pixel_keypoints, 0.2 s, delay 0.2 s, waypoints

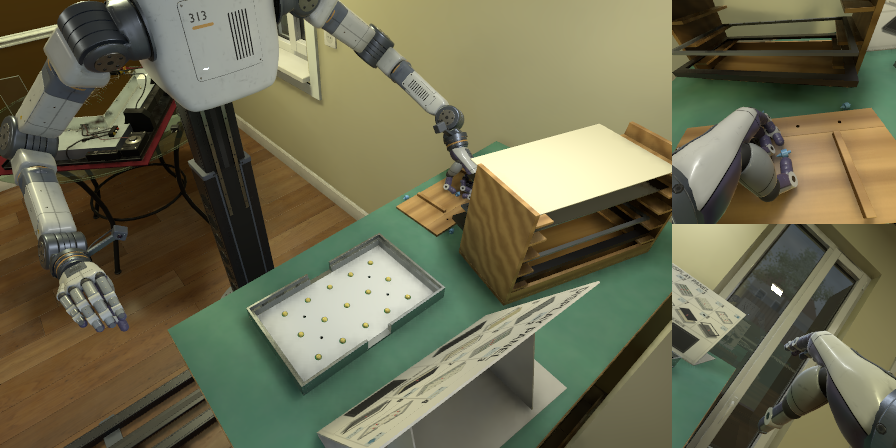R -370 166 720, 59 81 -8, 35 -34 -87, 96, tips 15 -12 123, 21 106 124, 4 106 125, -13 107 122, -28 104 102. L 342 -74 1180, -27 91 31, -78 -39 48, 9, tips 17 -30 106, 18 -64 108, 6 -43 74, -10 -40 66, -21 -39 59. Base. Camera 763, -5 -74 -68

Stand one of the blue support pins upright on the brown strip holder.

R247558500t500500500r500500500l500500500 L635399501616457499623462502t500496500i500505500m500500501r500500499l500500500 B500500500
